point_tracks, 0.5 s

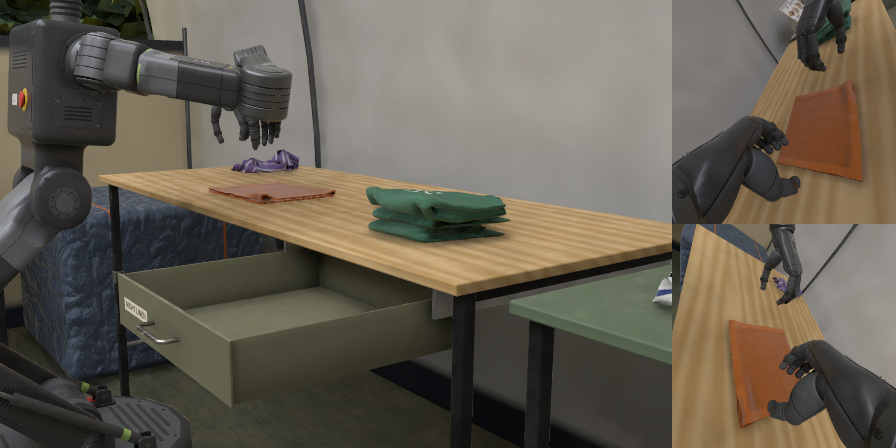R -192 -201 1876, 3 97 25, 7 -25 97, 50, tips 15 14 124, 21 79 125, 4 79 126, -13 80 121, -28 82 109. L -287 -239 2103, 13 98 13, -94 8 34, 50, tips 15 -14 124, 21 -79 125, 4 -79 126, -12 -80 121, -28 -82 109. Base. Camera 1062, 0 -98 -18
0: (254.1, 91.5, 1.846)
1: (254.2, 143.1, 1.842)
2: (259.0, 139.0, 1.909)
3: (0.015, 0.014, 0.124)
4: (0.021, 0.079, 0.125)
5: (0.004, 0.079, 0.126)
6: (-0.013, 0.080, 0.121)
7: (-0.028, 0.082, 0.109)
10: (224.3, 92.3, 2.087)
11: (219.5, 137.6, 2.115)
12: (242.0, 134.8, 2.091)
13: (0.015, -0.014, 0.124)
14: (0.021, -0.079, 0.125)
15: (0.004, -0.079, 0.126)
16: (-0.012, -0.080, 0.121)
17: (-0.028, -0.082, 0.109)
base: (0.000, 0.000, 0.000)

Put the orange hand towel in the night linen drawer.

0: (240.1, 99.7, 1.921)
1: (242.1, 148.7, 1.909)
2: (241.7, 146.3, 1.977)
7: (-0.028, 0.081, 0.109)
10: (240.6, 101.1, 2.112)
11: (236.1, 145.6, 2.144)
12: (256.0, 143.4, 2.108)
15: (0.004, -0.079, 0.125)
